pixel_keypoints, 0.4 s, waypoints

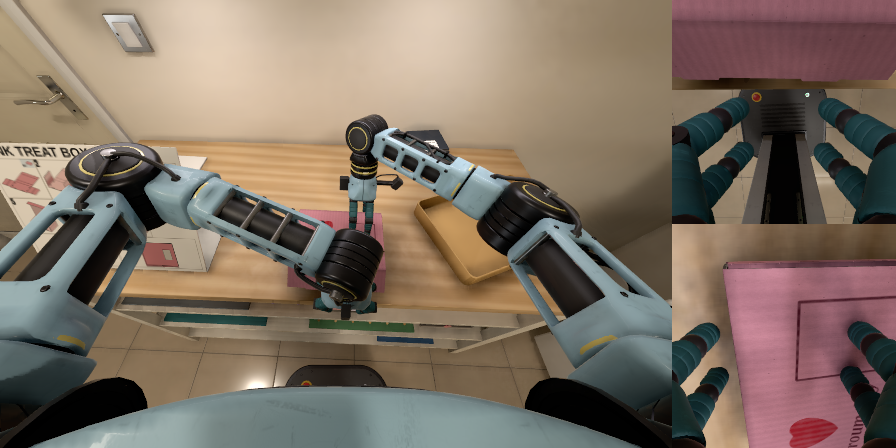R 61 -11 614, -1 77 63, -6 63 -77, 87, tips 19 -52 131, 19 52 131, -19 51 131, -19 -51 131. L 18 154 478, 0 47 88, 100 5 -3, 46, tips 19 31 131, 19 -32 132, -19 -31 131, -19 31 131. Base. Head 0 54. Camera 557, 0 -58 -81

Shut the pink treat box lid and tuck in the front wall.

R526435495522479493522517488t500501500i500500500m500500500r500500500 L509585595520607575494604574t500500500i500500500m500499500r500500500 B500500500
